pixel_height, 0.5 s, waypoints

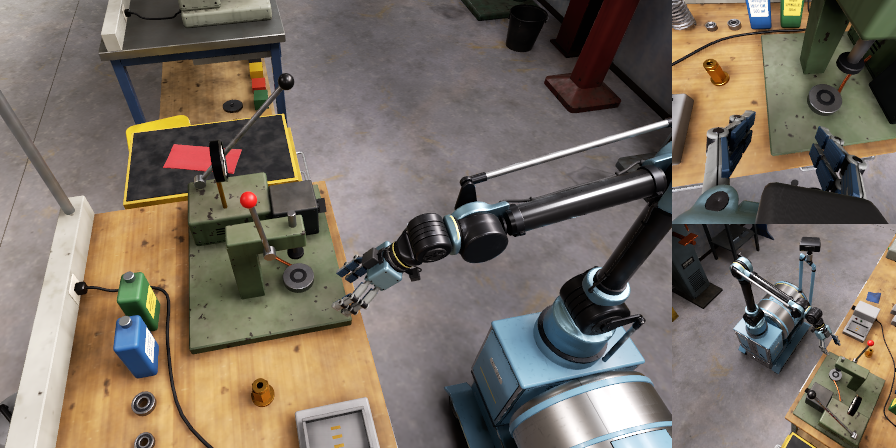R 19 934 596, -65 76 -1, 11 11 99, 87. Camera 1059, 0 76 65, 100 0 0

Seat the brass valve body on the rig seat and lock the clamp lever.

R316337110507478511497
